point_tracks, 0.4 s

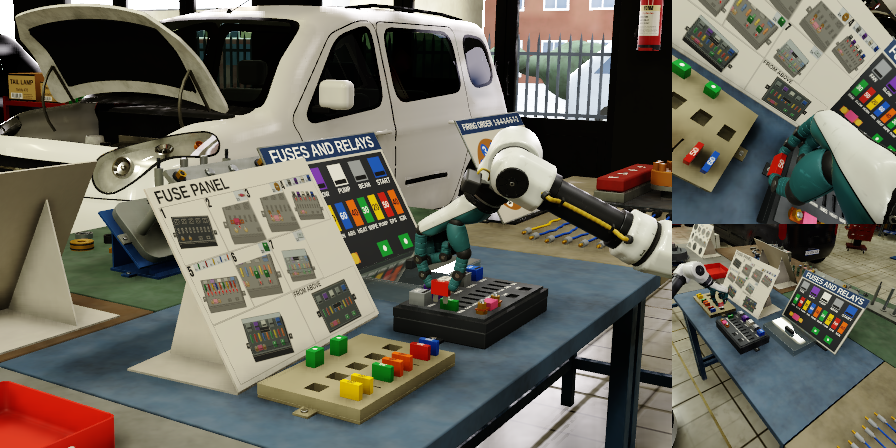R 157 86 1387, 0 98 19, -83 -11 54, 13, tips 15 26 124, 15 65 125, 7 44 65, -10 41 58, -21 40 52. Base. Camera 457, 1 -98 -19
0: (441.6, 201.5, 1.365)
1: (449.3, 281.6, 1.378)
2: (429.7, 278.5, 1.396)
3: (0.015, 0.026, 0.124)
4: (0.015, 0.065, 0.125)
5: (0.007, 0.044, 0.065)
6: (-0.010, 0.041, 0.058)
7: (-0.021, 0.040, 0.052)
base: (0.000, 0.000, 0.000)

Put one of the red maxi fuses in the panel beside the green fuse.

0: (458.8, 198.4, 1.445)
1: (461.6, 273.6, 1.463)
2: (450.3, 271.8, 1.474)
3: (0.016, 0.043, 0.119)
4: (0.017, 0.047, 0.119)
5: (0.007, 0.045, 0.063)
6: (-0.011, 0.042, 0.057)
